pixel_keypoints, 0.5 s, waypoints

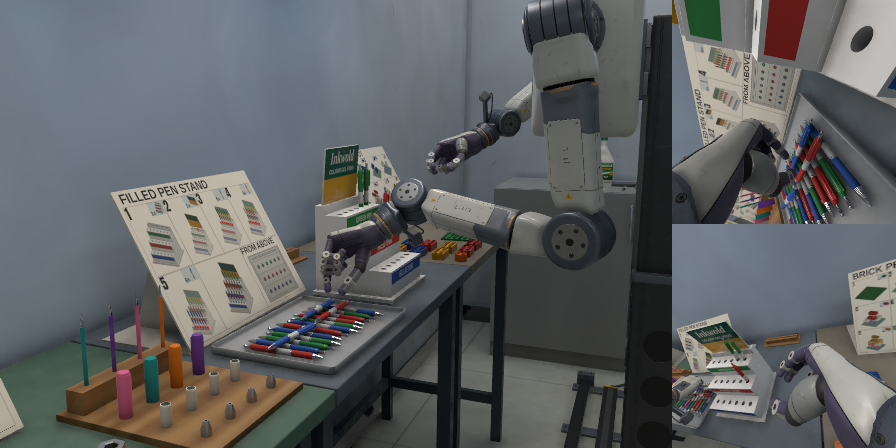R 267 -142 1665, -38 69 -62, -85 0 52, 30, tips 15 24 124, 24 69 126, 7 69 125, -10 40 66, -22 39 60. L -1 120 1268, -33 85 -41, 86 10 -50, 7, tips 15 -31 124, 15 -62 125, 7 -44 74, -10 -40 66, -22 -39 60. Base. Camera 1221, -1 -99 -17

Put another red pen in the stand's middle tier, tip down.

R618371500617413499595415501t500499501m500500500r500500500l500500500 L513522495504606492488603493t500501500i500500500m500500499r500500500l500500500
